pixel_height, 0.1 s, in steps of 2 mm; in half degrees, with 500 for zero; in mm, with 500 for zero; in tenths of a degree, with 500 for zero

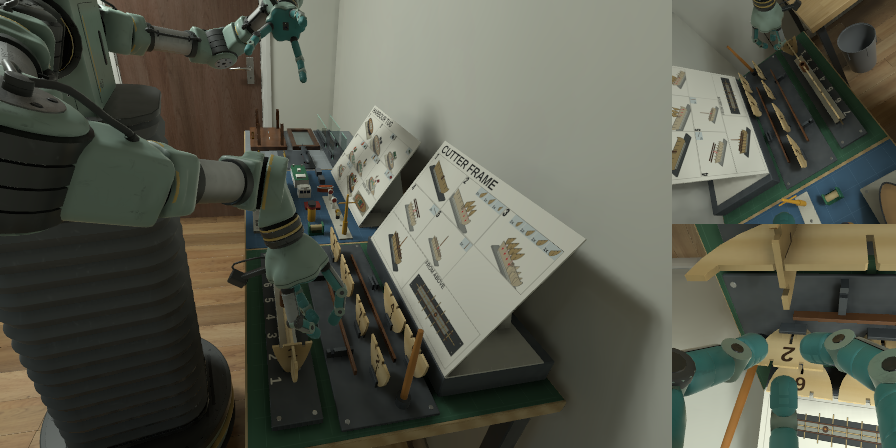R 3 428 419, 37 91 -16, 39 0 92, 24, tips 0 -20 146, 17 10 146, -17 10 147. L -111 95 927, 8 50 -86, -100 3 -8, 142, tips 0 82 147, 71 -41 147, -71 -41 147. Base. Camera 1367, 3 51 86, 100 -7 0

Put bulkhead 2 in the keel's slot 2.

R344316470501544501499t500500500i500500500m500500500 L284050636500500500500 B500500500
